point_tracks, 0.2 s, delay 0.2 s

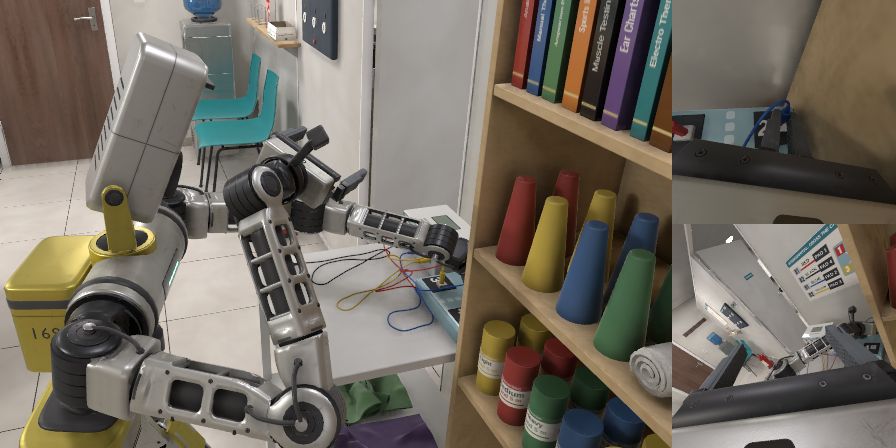R -11 -109 959, 46 -33 82, 79 58 -21, 110. L 382 144 1292, 81 51 28, 2 45 -89, 11. Base. Camera 1635, 1 -89 -45
0: (288.2, 174.1, 0.860)
1: (296.3, 131.1, 0.972)
2: (360.9, 177.1, 0.945)
10: (472.3, 262.6, 1.259)
11: (516.7, 294.5, 1.278)
12: (512.6, 286.5, 1.306)
base: (0.000, 0.000, 0.000)

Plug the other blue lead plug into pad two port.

10: (471.7, 267.3, 1.264)
11: (515.3, 297.6, 1.288)
12: (512.6, 292.3, 1.306)
